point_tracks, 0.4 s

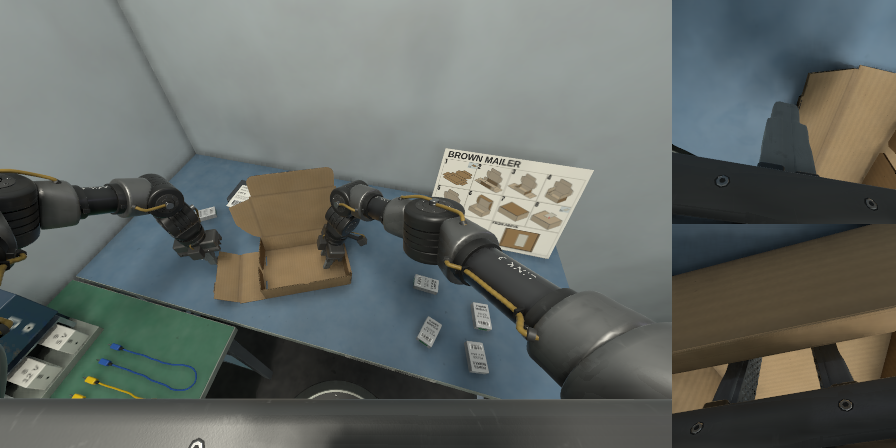R -35 117 844, -25 63 73, 18 77 -61, 40. L -384 112 791, 4 61 79, 98 -17 8, 0. Base. Head 0 52. Camera 752, 0 -62 -79
0: (333.5, 236.6, 0.756)
1: (323.1, 250.5, 0.862)
2: (326.0, 266.0, 0.826)
10: (193.2, 237.1, 0.696)
11: (215.0, 258.4, 0.791)
12: (208.4, 259.5, 0.790)
base: (0.000, 0.000, 0.000)
head: (0.001, 0.907)

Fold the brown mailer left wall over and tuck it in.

0: (333.8, 239.1, 0.767)
1: (323.4, 252.5, 0.873)
2: (326.3, 268.0, 0.836)
10: (188.1, 234.5, 0.688)
11: (213.4, 255.8, 0.783)
12: (207.0, 257.2, 0.783)
base: (0.000, 0.000, -0.001)
